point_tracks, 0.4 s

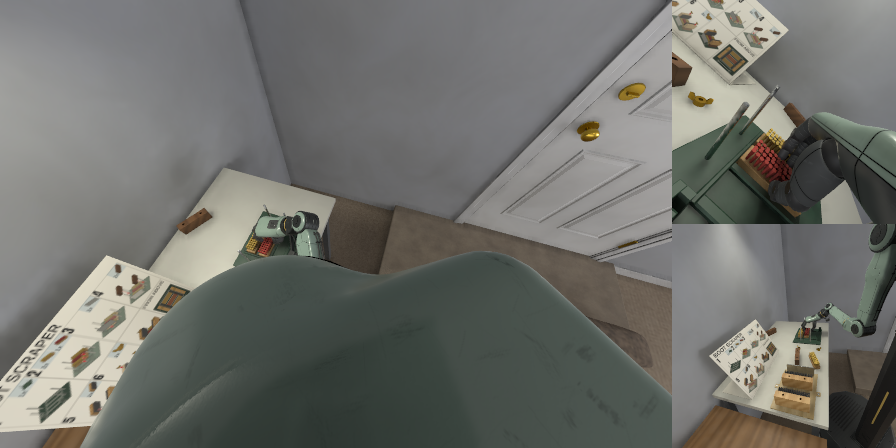R -271 63 907, -23 36 90, -95 -28 -13, 35, tips 20 30 148, 27 85 150, 5 83 150, -16 80 145. Base. Camera 890, 0 -46 -89
0: (266.6, 228.4, 0.798)
1: (274.7, 240.3, 0.910)
2: (261.3, 236.7, 0.903)
3: (0.020, 0.030, 0.148)
4: (0.027, 0.085, 0.150)
5: (0.005, 0.083, 0.150)
6: (-0.016, 0.080, 0.145)
base: (0.000, 0.000, 0.000)

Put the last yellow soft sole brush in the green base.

0: (266.2, 227.7, 0.793)
1: (274.8, 239.9, 0.905)
2: (260.4, 236.0, 0.898)
3: (0.020, 0.028, 0.148)
4: (0.027, 0.087, 0.150)
5: (0.005, 0.085, 0.150)
6: (-0.016, 0.082, 0.145)
